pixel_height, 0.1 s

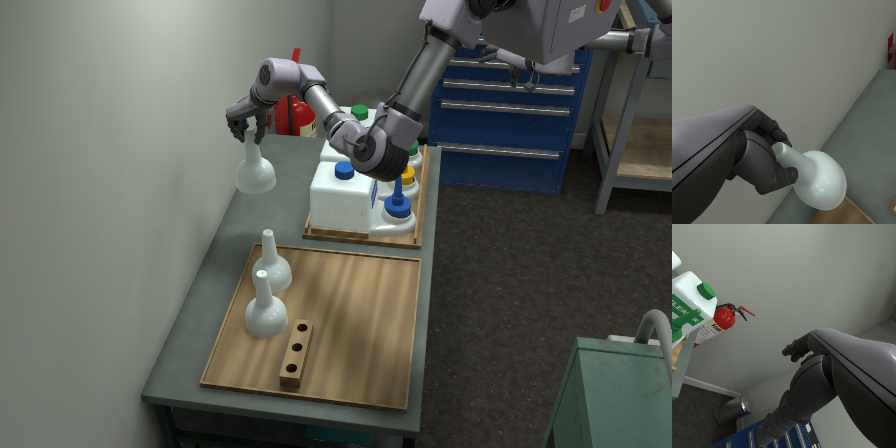R 458 904 1791, -12 77 63, -74 -49 46, 96, tips 15 -12 123, 26 105 124, 5 106 125, -16 106 122, -40 102 103. L -219 878 1404, 0 100 0, 87 0 -50, 23, tips 15 -28 124, 22 -68 126, 5 -65 125, -12 -43 56, -28 -40 51. Base. Camera 1234, -1 63 77, 100 1 0

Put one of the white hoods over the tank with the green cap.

R498070329500500500500t500500500i500500500r500500500 L258122365500519500485t501485496i499509498m500507497r500501501l500500500 B500500500
